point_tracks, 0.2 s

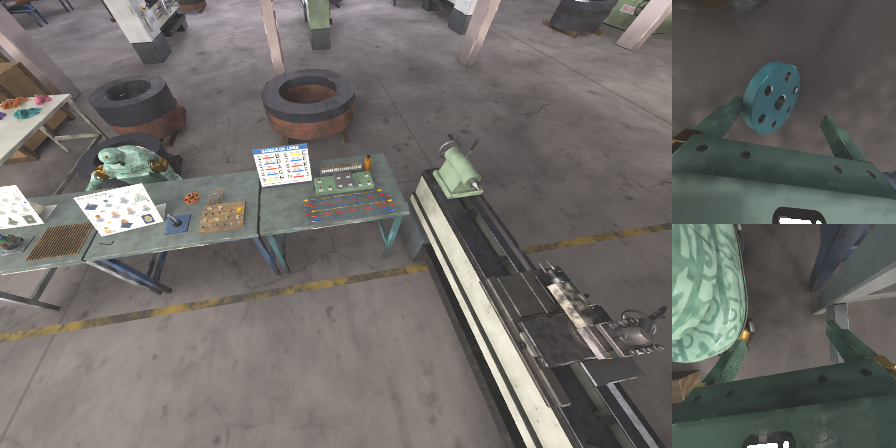R -1980 -64 2374, 41 43 80, 26 79 -55, 110. L -1497 -61 2677, 24 47 85, 88 -47 1, 110. Base. Camera 2230, -2 -57 -82
0: (135.4, 211.7, 2.278)
1: (149.4, 212.3, 2.410)
2: (146.9, 221.8, 2.338)
10: (202.3, 212.8, 2.575)
11: (214.6, 215.3, 2.677)
12: (204.9, 220.4, 2.676)
base: (0.000, 0.000, 0.000)

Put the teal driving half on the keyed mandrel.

0: (135.5, 211.7, 2.278)
1: (149.4, 212.3, 2.410)
2: (147.0, 221.8, 2.338)
10: (202.5, 212.7, 2.575)
11: (214.7, 215.3, 2.678)
12: (205.0, 220.4, 2.676)
